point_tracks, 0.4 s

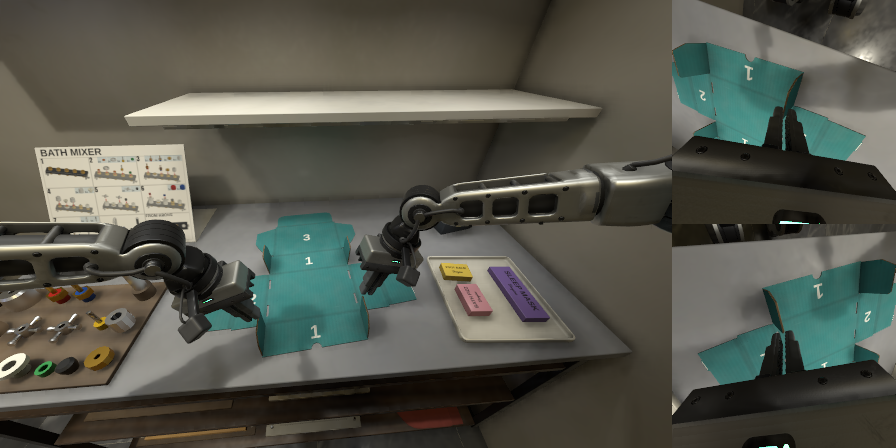R 67 135 473, -34 78 53, -93 -18 -33, 6. L -164 171 429, 33 66 67, -93 36 10, 6. Base. Head -8 38. Camera 1292, 0 -79 -62
0: (393.9, 245.7, 0.409)
1: (372.1, 287.2, 0.478)
2: (361.3, 286.2, 0.469)
10: (204.5, 281.6, 0.348)
11: (243.5, 314.4, 0.430)
12: (255.6, 310.1, 0.428)
base: (0.000, 0.000, 0.000)
head: (-0.140, 0.664)

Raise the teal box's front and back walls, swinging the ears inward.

0: (373.1, 220.7, 0.460)
1: (366.1, 262.7, 0.531)
2: (350.2, 262.2, 0.521)
10: (212.7, 302.8, 0.323)
11: (241.0, 318.4, 0.426)
12: (261.5, 313.6, 0.424)
